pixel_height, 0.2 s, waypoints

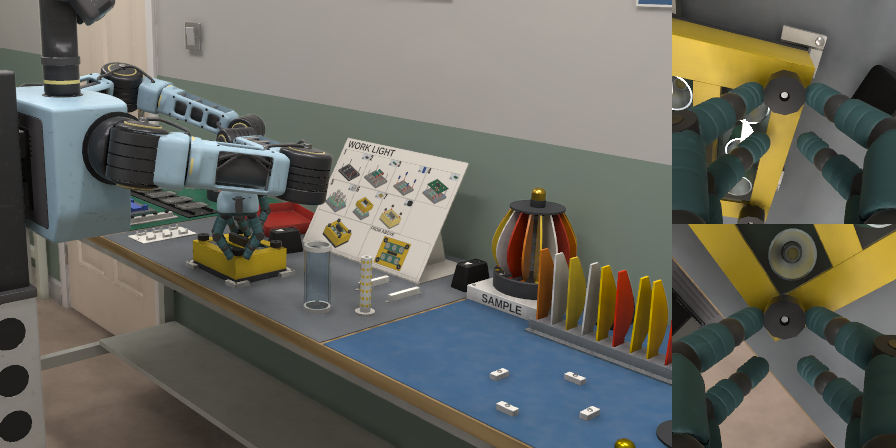R -190 528 1733, 0 100 0, 99 0 16, 23, tips 19 -19 131, 19 20 131, -19 17 131, -19 -18 131. L -190 528 1907, 0 100 0, 61 0 79, 23, tips 19 20 131, 19 -19 132, -19 -17 131, -19 17 131. Base. Camera 604, 1 26 97, 100 -2 0

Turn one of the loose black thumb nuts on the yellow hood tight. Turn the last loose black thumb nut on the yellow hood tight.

R234250075500541500499t500500500i500498500m500498500r500502500 L243228074500539500482t500488496i500516494m500513495r500487495 B500500500
